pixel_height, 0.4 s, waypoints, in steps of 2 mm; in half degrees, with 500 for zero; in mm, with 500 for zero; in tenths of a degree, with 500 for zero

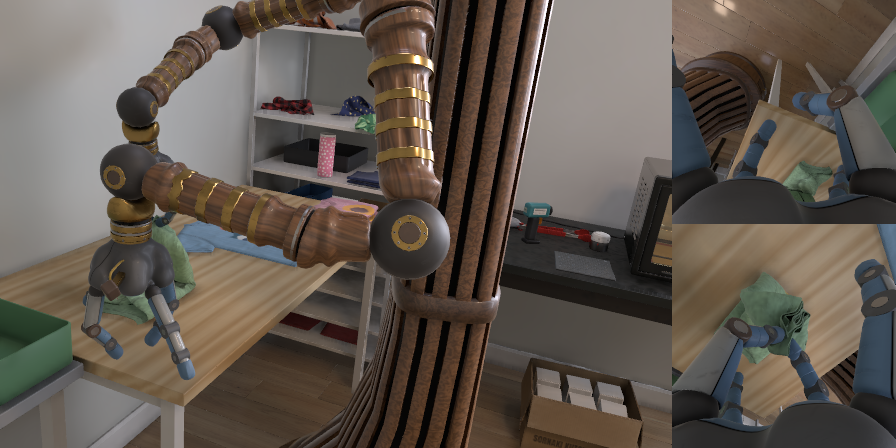R -379 467 1301, 7 97 24, 96 0 -26, 1, tips 0 -12 174, 116 0 177, 0 8 172, -116 0 177. L -280 508 834, 0 100 0, -66 1 -75, 40, tips 0 30 179, 145 0 158, 0 -30 179, -146 0 157. Base. Camera 1427, 3 32 95, 100 -9 0

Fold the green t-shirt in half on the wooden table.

R152229472510500498499t500513492i500500500m500481487r500500500 L133341460500500500499t500500500i500500500m500500500r500500501
